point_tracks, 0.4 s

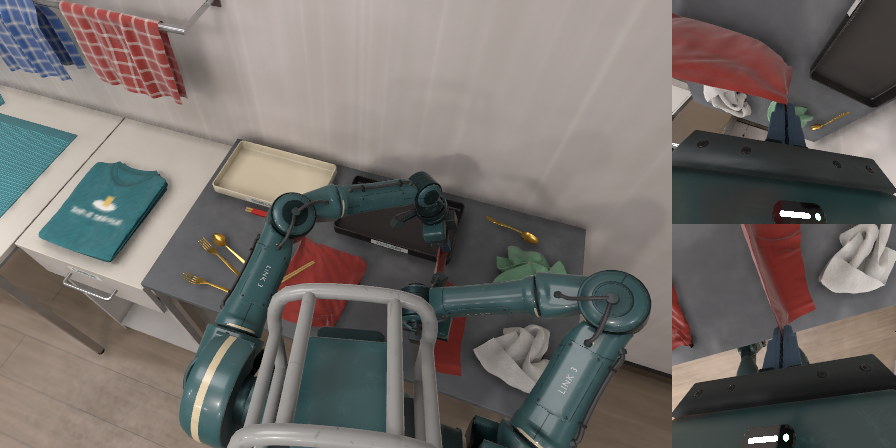R 197 237 973, 25 45 86, 91 18 -36, 2. L 270 53 1092, 40 61 68, 17 -78 60, 2. Base. Camera 1122, -3 -56 -83
0: (419.9, 316.8, 0.870)
1: (420.0, 330.0, 0.977)
2: (429.8, 332.7, 0.969)
10: (432.6, 214.2, 1.010)
11: (444.9, 241.1, 1.099)
12: (444.7, 248.2, 1.086)
base: (0.000, 0.000, 0.000)

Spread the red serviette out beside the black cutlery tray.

0: (400.2, 317.5, 0.908)
1: (403.5, 330.5, 1.014)
2: (412.1, 332.8, 1.006)
10: (418.0, 218.9, 1.044)
11: (429.2, 244.6, 1.134)
12: (428.8, 251.2, 1.122)
